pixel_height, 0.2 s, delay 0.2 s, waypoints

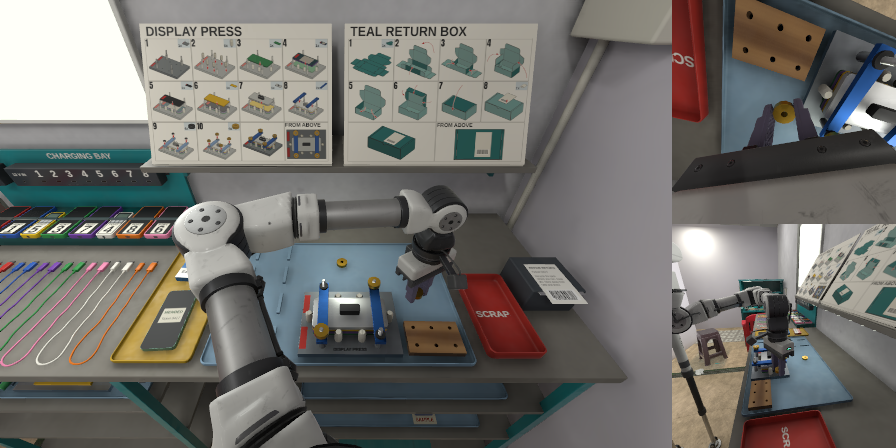R 178 485 374, 0 100 0, -87 0 -50, 27. Base. Head 0 38. Camera 564, 0 62 79, 100 0 0

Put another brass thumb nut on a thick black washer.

R414288107500457500491 B500500500
